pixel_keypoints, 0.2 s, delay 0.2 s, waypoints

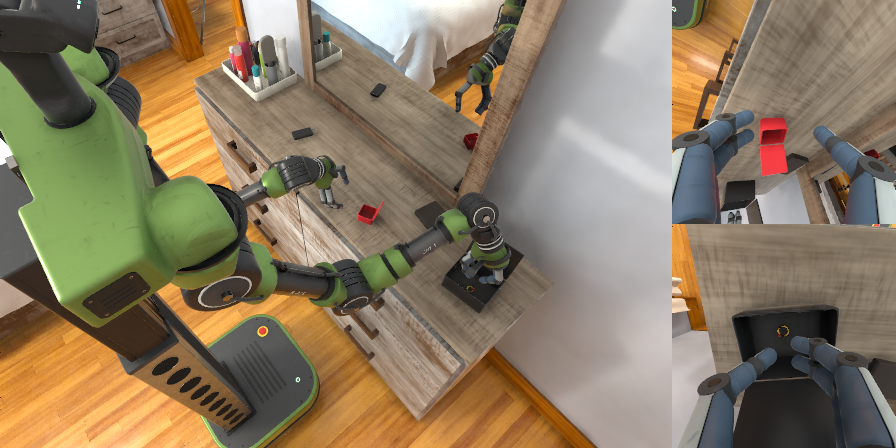R 375 135 1092, 2 55 83, -73 -56 39, 15, tips 0 -17 145, 12 16 146, -12 15 146. L 15 -96 1263, 44 43 79, 34 -89 30, 65, tips 0 42 145, 12 -40 147, -12 -40 147. Camera 2055, -2 -56 -83

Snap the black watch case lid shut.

R658506460660553454647537465t500499500i500501500m500501500 L486421500509432501498472499t500501500i500500500m500500500
